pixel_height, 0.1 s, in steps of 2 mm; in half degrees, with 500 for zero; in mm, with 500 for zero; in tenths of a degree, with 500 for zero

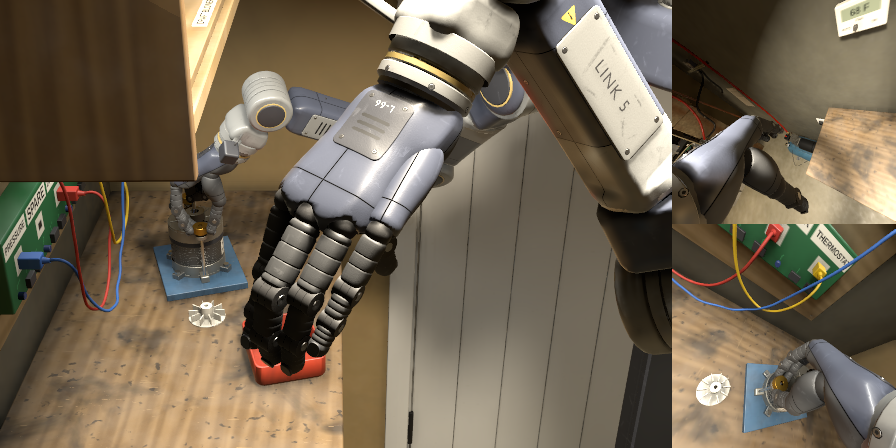R -213 702 1271, 1 100 0, -98 1 21, 16, tips 15 30 125, 24 61 125, 7 61 126, -10 40 61, -21 39 55. L -7 325 497, -7 100 6, 66 1 75, 96, tips 15 12 123, 21 -106 124, 4 -106 125, -13 -107 122, -28 -104 102. Base. Camera 1678, 0 48 88, 100 0 0

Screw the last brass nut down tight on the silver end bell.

R199224488501556500485t502515496i499493498m500491496r500500497l500500498 L326294676500500500500
